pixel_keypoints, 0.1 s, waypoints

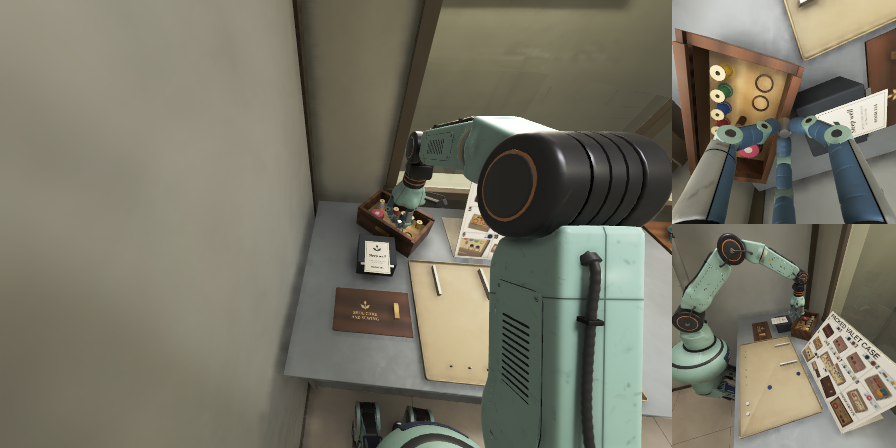R 204 -9 718, -4 69 73, -85 36 -39, 13, tips 0 -14 146, 13 7 146, -12 7 146. Base. Camera 665, 0 -66 -75

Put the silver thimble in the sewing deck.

R569444519562486514557490520t500506497i493496496m507495497 B500500500
